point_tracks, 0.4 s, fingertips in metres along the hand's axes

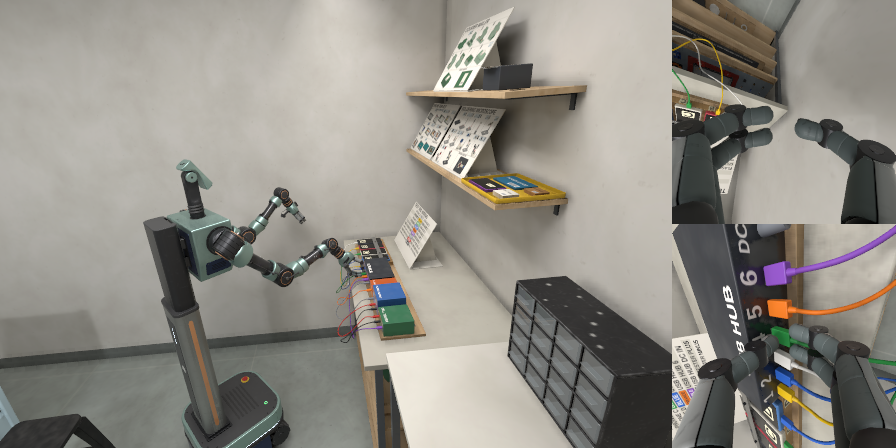R 135 259 1892, 72 63 28, -69 69 22, 10, tips 0 -14 146, 12 13 146, -12 13 147. L -217 -18 2175, 44 67 60, -54 -33 77, 19, tips 0 18 130, 12 -17 131, -12 -18 131. Base. Camera 1800, -8 -93 -35
0: (344.1, 257.4, 1.858)
1: (361.9, 269.0, 1.888)
2: (358.0, 272.6, 1.895)
3 thumb: (0.000, -0.014, 0.146)
4 index: (0.012, 0.013, 0.146)
5 middle: (-0.012, 0.013, 0.147)
10: (290.3, 206.5, 2.104)
11: (298.8, 219.1, 2.190)
12: (301.7, 221.1, 2.161)
13 thumb: (0.000, 0.018, 0.130)
14 index: (0.012, -0.017, 0.131)
15 middle: (-0.012, -0.018, 0.131)
base: (0.000, 0.000, 0.000)

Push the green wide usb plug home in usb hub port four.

0: (345.4, 257.1, 1.857)
1: (363.1, 268.7, 1.888)
2: (359.2, 272.4, 1.894)
3 thumb: (0.000, -0.013, 0.145)
4 index: (0.012, 0.013, 0.147)
10: (290.3, 206.5, 2.104)
11: (298.7, 219.0, 2.190)
12: (301.7, 221.1, 2.160)
13 thumb: (0.000, 0.019, 0.130)
